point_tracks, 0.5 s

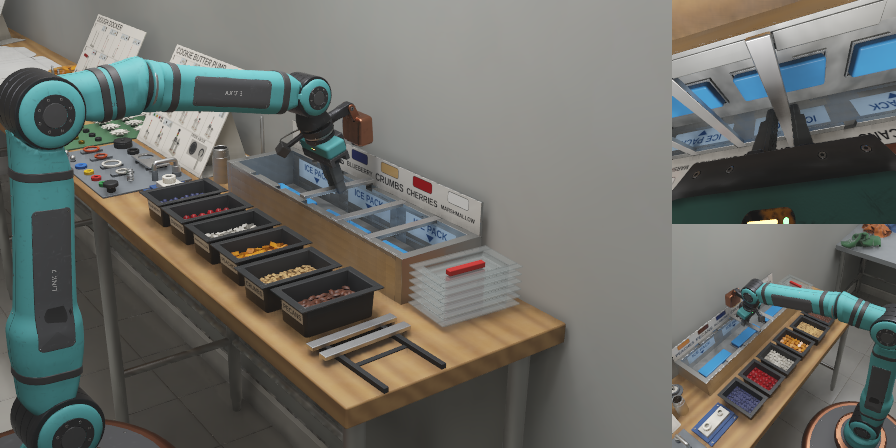R 2 -84 1954, 29 80 53, -56 -31 77, 19. Camera 782, -1 -92 -38
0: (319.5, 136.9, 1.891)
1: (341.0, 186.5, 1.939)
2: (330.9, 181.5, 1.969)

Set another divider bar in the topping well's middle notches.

0: (320.8, 140.8, 1.895)
1: (341.1, 189.7, 1.947)
2: (333.3, 185.8, 1.970)
